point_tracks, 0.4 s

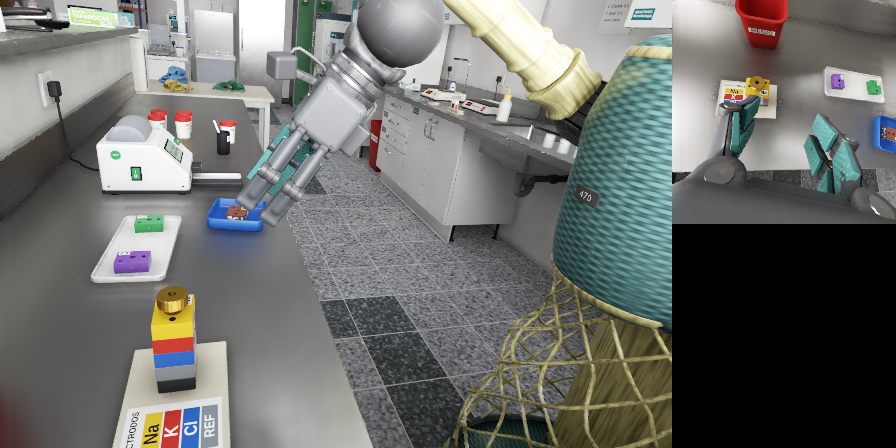R -82 -39 484, -63 71 30, -4 -42 90, 70. Camera 413, 10 -90 -42
0: (330.0, 108.5, 0.448)
1: (260.9, 204.6, 0.443)
2: (269.3, 177.5, 0.525)

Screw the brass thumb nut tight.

done
